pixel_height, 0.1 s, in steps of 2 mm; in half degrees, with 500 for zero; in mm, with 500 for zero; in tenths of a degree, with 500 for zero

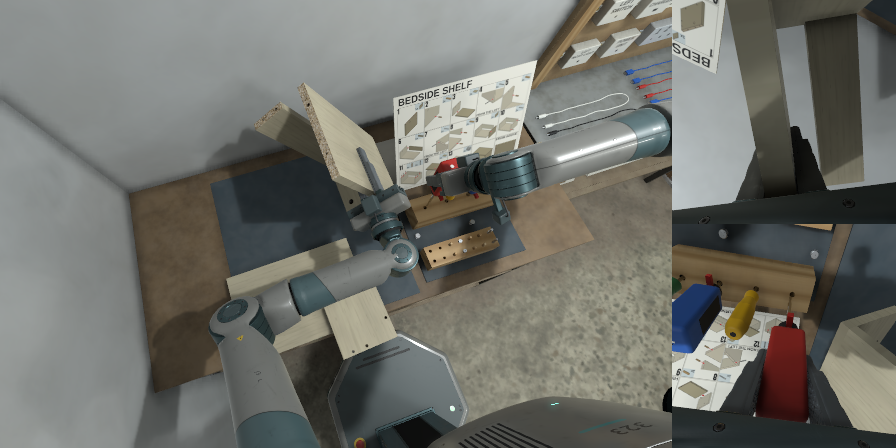R 258 727 391, -15 88 45, -95 0 -31, 42. L 50 679 420, -32 1 95, -79 55 -27, 18. Base. Camera 1810, 0 94 35, 100 0 0

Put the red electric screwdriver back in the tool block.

R440177542500500500490 L364149560491500536482
